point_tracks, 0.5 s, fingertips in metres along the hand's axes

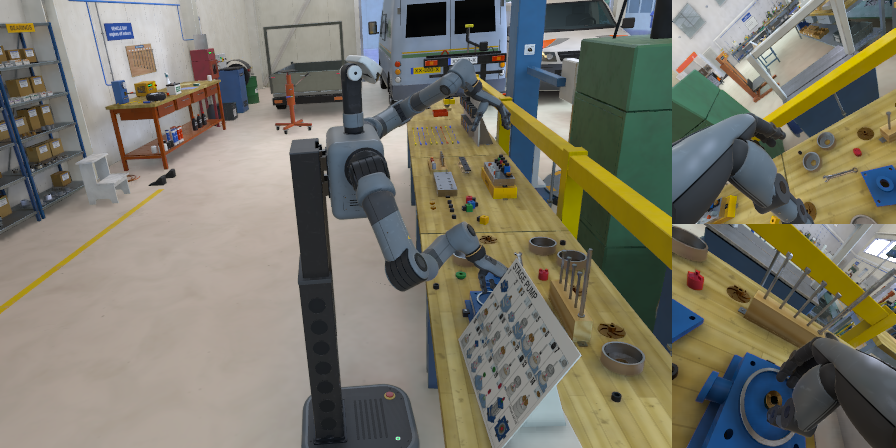R 509 215 1596, 7 92 39, 93 8 -35, 35, tips 16 19 124, 26 70 125, 6 72 125, -13 40 66. L 549 -346 1759, 7 92 38, -100 8 0, 96, tips 17 13 122, 29 -106 123, 6 -107 125, -18 -107 121. Base. Camera 933, -7 -92 -38
0: (495.1, 256.7, 1.549)
1: (484.0, 288.7, 1.606)
2: (502.0, 290.9, 1.586)
3 thumb: (0.016, 0.019, 0.124)
4 index: (0.026, 0.070, 0.125)
5 middle: (0.006, 0.072, 0.125)
6 ring: (-0.013, 0.040, 0.066)
10: (491.0, 91.2, 1.714)
11: (473.1, 127.0, 1.759)
12: (505.6, 124.5, 1.760)
13 thumb: (0.017, 0.013, 0.122)
14 index: (0.029, -0.106, 0.123)
15 middle: (0.006, -0.107, 0.125)
16 ring: (-0.018, -0.107, 0.121)
base: (0.000, 0.000, 0.000)

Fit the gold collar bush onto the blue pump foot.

0: (493.9, 253.8, 1.545)
1: (483.4, 286.1, 1.601)
2: (500.2, 288.2, 1.583)
3 thumb: (0.017, 0.024, 0.123)
4 index: (0.025, 0.068, 0.125)
5 middle: (0.006, 0.069, 0.125)
6 ring: (-0.013, 0.040, 0.067)
10: (490.9, 91.3, 1.714)
11: (473.0, 127.0, 1.759)
12: (505.4, 124.5, 1.760)
